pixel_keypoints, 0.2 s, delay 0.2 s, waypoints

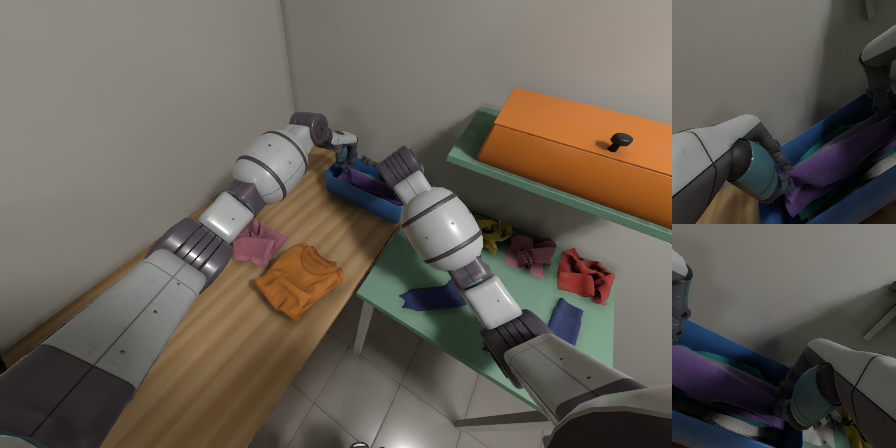R 214 -105 860, 2 51 86, 65 -66 38, 0, tips 21 44 153, 30 63 155, 7 61 153. L 40 -206 932, 13 57 81, -61 69 -39, 0, tips 22 -45 154, 29 -66 155, 5 -60 154. Base. Head -7 51. Camera 694, 0 -63 -78

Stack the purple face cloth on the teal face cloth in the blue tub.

R572413501561456497566446504t501493499i500517500m499515501 L507370499508417496513408502t499509498i501485499m501484500 B500500500
